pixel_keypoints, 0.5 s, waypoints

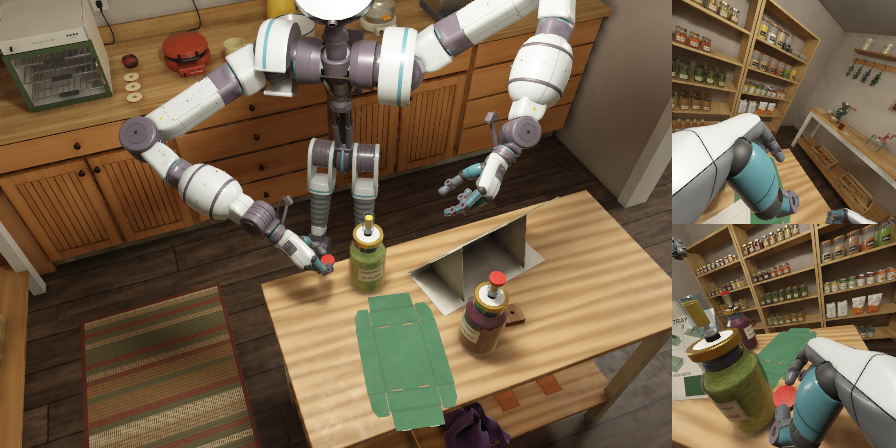R -24 113 1644, 69 29 67, 34 69 -64, 21, tips 24 29 134, 26 85 136, 9 56 79. L 290 -61 1384, -80 43 42, -5 -75 66, 33, tips 21 -21 153, 22 -94 154, 9 -54 93. Base. Camera 1417, -2 -67 -74

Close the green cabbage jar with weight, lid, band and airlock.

R467498441495510441498520447t500506498i501492497m500500499 L653431500608451502612476498t500500500i499500500m500500499 B500500500
